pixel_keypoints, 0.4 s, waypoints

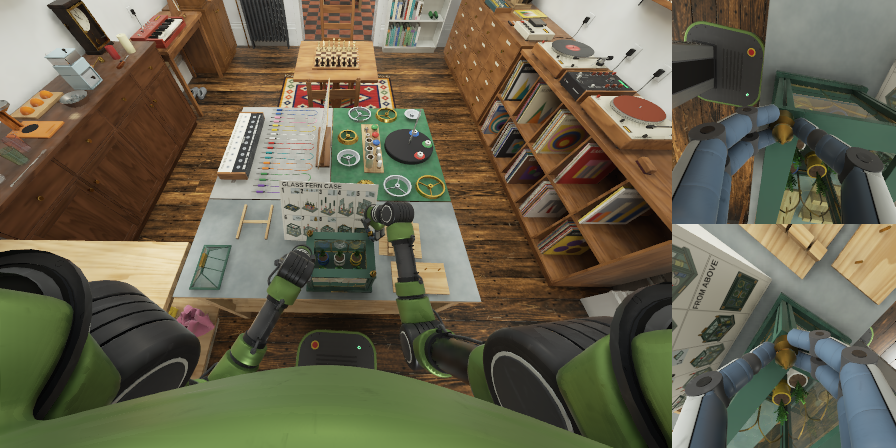R 136 36 880, 0 51 86, 60 69 -41, 11, tips 0 -15 145, 12 12 145, -12 13 146. L -106 170 801, 0 51 86, -6 -86 51, 11, tips 0 16 145, 12 -13 145, -12 -11 146. Base. Camera 986, 0 -51 -86

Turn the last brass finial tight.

R538489498532510496535515501t500522489i500487494m500484493 L465552496470566494468574501t500478490i500513494m500513494 B500500500
